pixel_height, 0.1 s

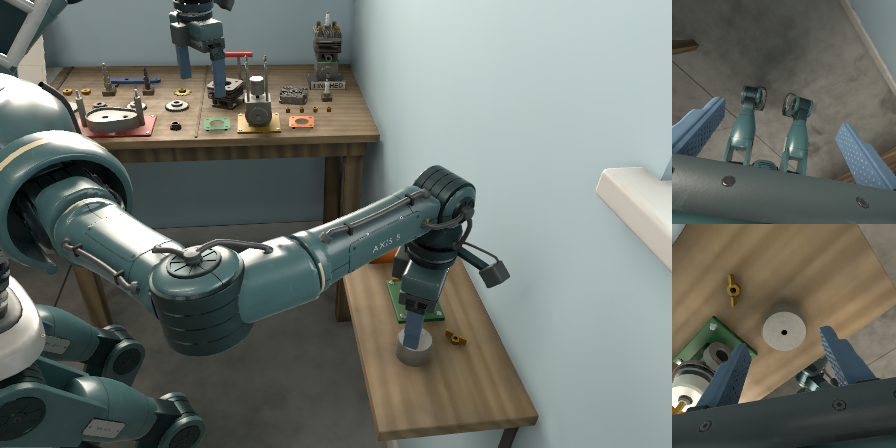R 138 553 538, 0 100 1, -37 1 -93, 69. L -245 402 1014, 0 100 0, 69 0 -72, 110. Base. Camera 622, 2 59 81, 100 -4 0

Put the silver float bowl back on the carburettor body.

R417327055499499500500 L201080220 B500500500
